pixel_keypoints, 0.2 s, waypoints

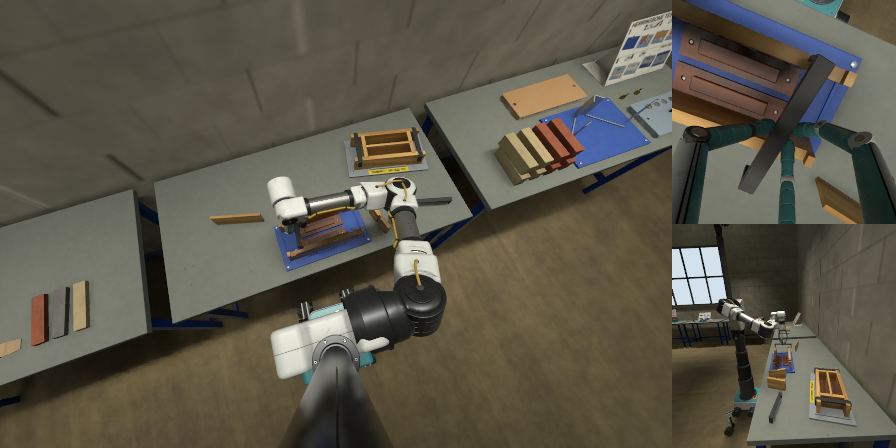R -162 8 1079, 0 36 93, -98 18 -6, 18, tips 0 -17 201, 10 10 202, -10 10 202. Base. Camera 1156, 0 -36 -93

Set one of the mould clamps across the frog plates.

R442495498452510498445513498t500517495i500491499m501491499 B500500500
